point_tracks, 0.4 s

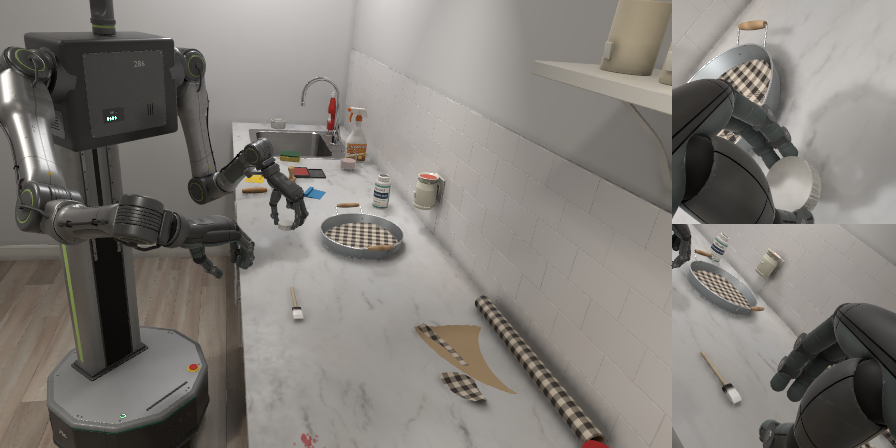R -231 86 1059, 19 75 63, 69 -56 46, 28, tips 18 33 148, 25 78 149, 5 79 149, -15 79 145, -33 82 130. L -162 -5 1651, -8 91 41, -95 -20 26, 46, tips 18 -22 148, 28 -84 149, 7 -86 149, -11 -48 73, -25 -47 66. Camera 1667, 8 -91 -42
0: (205.5, 221.0, 0.983)
1: (216.5, 270.7, 1.048)
2: (234.4, 257.1, 1.070)
3: (0.018, 0.033, 0.148)
4: (0.025, 0.078, 0.149)
5: (0.005, 0.079, 0.149)
6: (-0.015, 0.079, 0.145)
7: (-0.033, 0.082, 0.130)
10: (287.0, 187.2, 1.602)
11: (276.5, 219.5, 1.659)
12: (294.8, 223.4, 1.642)
13: (0.018, -0.022, 0.148)
14: (0.028, -0.084, 0.149)
15: (0.007, -0.086, 0.149)
16: (-0.011, -0.048, 0.073)
17: (-0.025, -0.047, 0.066)

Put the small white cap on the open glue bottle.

0: (205.5, 221.1, 0.983)
1: (216.6, 270.8, 1.048)
2: (234.4, 257.2, 1.070)
5: (0.005, 0.078, 0.149)
6: (-0.015, 0.080, 0.145)
7: (-0.033, 0.081, 0.130)
10: (300.7, 159.7, 1.576)
11: (292.3, 194.3, 1.631)
12: (307.1, 196.6, 1.620)
13: (0.019, -0.031, 0.147)
14: (0.028, -0.080, 0.148)
15: (0.007, -0.082, 0.148)
16: (-0.011, -0.048, 0.070)
17: (-0.025, -0.047, 0.063)
